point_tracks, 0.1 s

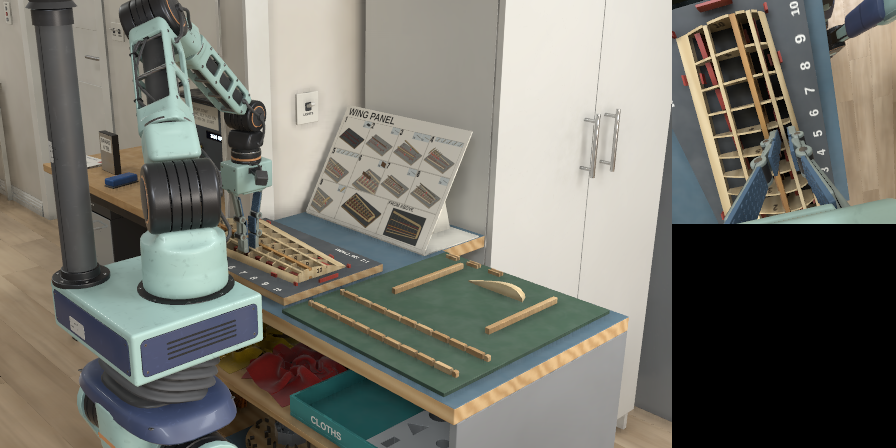R -191 37 1860, -1 94 34, -73 23 -64, 15. Base. Camera 701, -1 -95 -33
0: (246.0, 187.6, 1.819)
1: (253.7, 238.2, 1.872)
2: (240.9, 242.1, 1.849)
base: (0.000, 0.000, 0.000)

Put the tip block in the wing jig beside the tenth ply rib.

0: (245.9, 185.3, 1.818)
1: (254.6, 235.8, 1.872)
2: (239.8, 240.2, 1.846)
